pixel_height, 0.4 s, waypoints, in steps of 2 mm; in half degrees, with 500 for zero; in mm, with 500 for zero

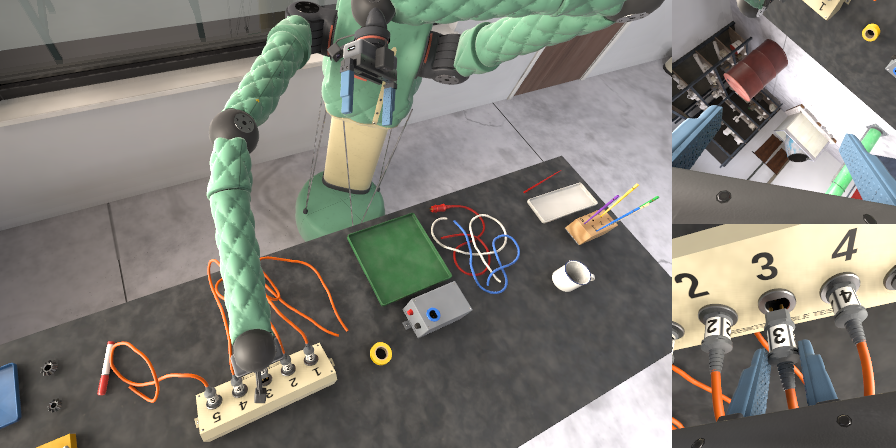R -82 1014 173, -2 100 4, -91 0 -41, 27. L 121 512 556, 1 55 -84, 77 52 36, 110. Camera 1986, 10 86 50, 99 -11 0

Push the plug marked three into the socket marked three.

R258363485501500500473 L367112737500500500501
